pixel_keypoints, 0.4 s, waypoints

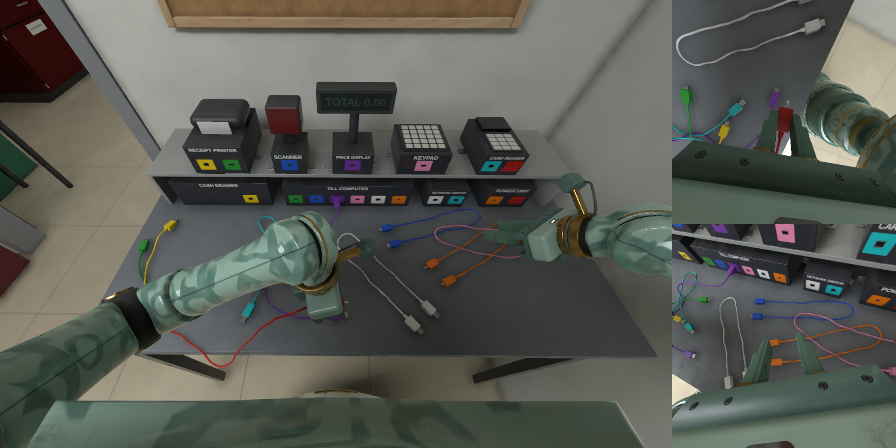R 333 14 531, -36 -3 93, 85 -43 31, 35. L -2 145 485, 20 56 80, 16 79 -59, 18. Base. Head 0 53. Camera 629, 0 -60 -80

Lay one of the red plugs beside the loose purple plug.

R728514500 L510622654530654629528639604 B500500500
